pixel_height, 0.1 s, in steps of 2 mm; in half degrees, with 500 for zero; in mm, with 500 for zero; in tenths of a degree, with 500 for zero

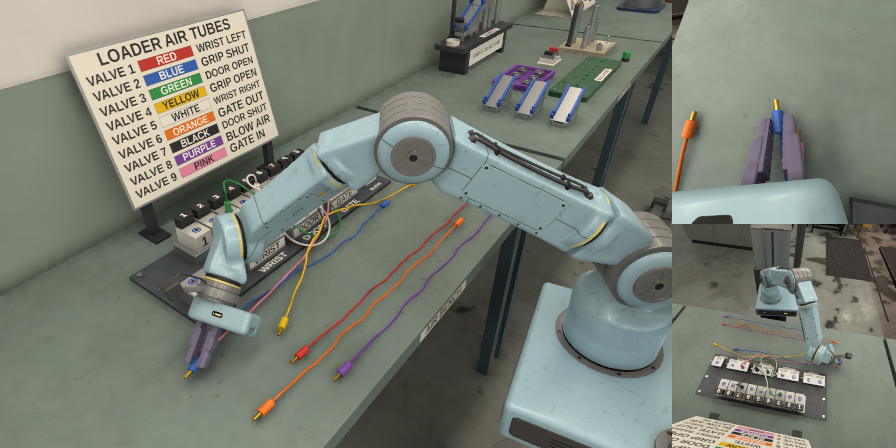R -235 592 511, -31 63 -71, -91 1 41, 12. Base. Camera 1472, -2 57 82, 100 3 0

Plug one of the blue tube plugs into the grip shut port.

R191341455512496495488 B500500500
